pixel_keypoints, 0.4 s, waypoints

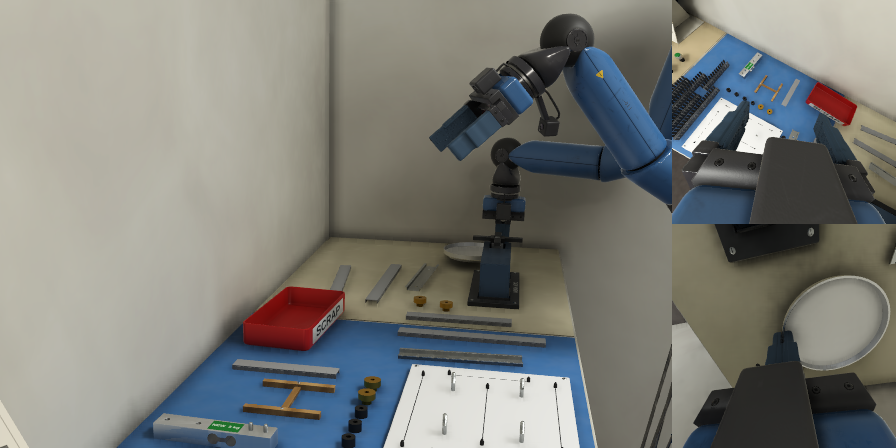R 389 57 1906, -2 98 22, -98 -6 21, 3. L 165 -116 1175, -75 66 4, -13 -21 97, 94. Base. Camera 497, 0 -98 -21

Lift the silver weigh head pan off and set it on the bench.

R666468501666543501659542501 L674297500
